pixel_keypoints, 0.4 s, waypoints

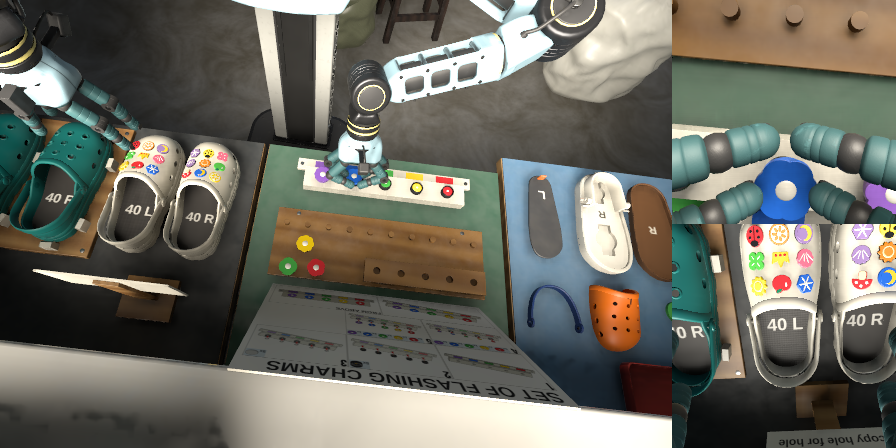R -383 -151 533, -6 35 93, 99 17 0, 112, tips 19 -66 131, 19 66 131, -19 66 131, -19 -66 131. L 40 -82 742, -6 65 76, -100 -4 -5, 4, tips 19 10 106, 19 -10 106, -19 -19 109, -19 21 110. Base. Camera 710, 6 -35 -93

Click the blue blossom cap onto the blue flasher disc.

R191263501209342500293364500 L524371504514440505522441504t500500500i500500499m500508495r500491496 B500500500
